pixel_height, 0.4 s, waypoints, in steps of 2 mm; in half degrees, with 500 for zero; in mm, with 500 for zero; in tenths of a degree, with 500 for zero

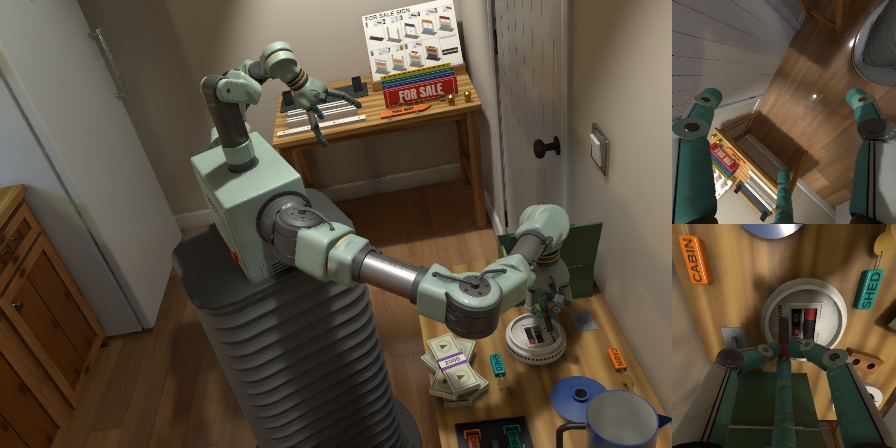R 254 1031 992, 0 100 0, -88 0 48, 9, tips 0 -13 146, 11 6 145, -11 6 145. L -170 775 1582, 42 90 12, -40 30 -86, 142, tips 0 82 147, 71 -41 147, -71 -41 147. Base. Camera 1940, -12 58 81, 98 21 0

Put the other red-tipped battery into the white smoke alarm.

R541313449500500500491t500511494i487491491m511494493 L333120582 B500500500
